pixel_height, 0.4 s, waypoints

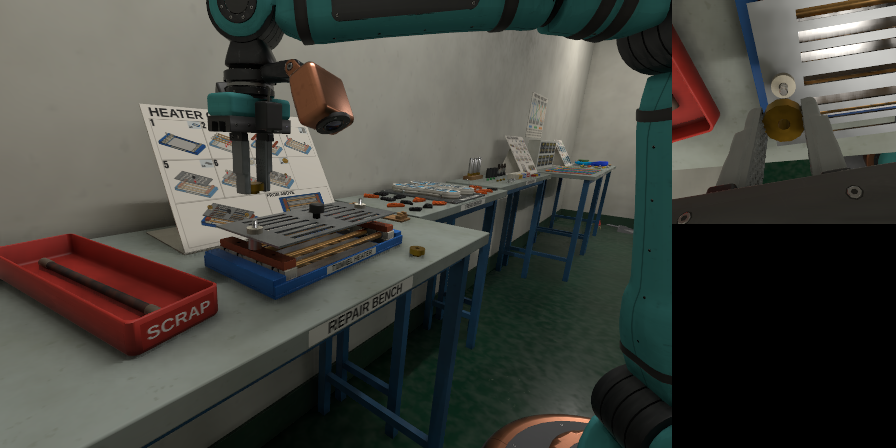R -118 72 493, 0 100 0, 58 0 82, 27. Camera 217, 1 25 97, 100 -3 0

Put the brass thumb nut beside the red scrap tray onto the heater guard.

R253208107500487500473
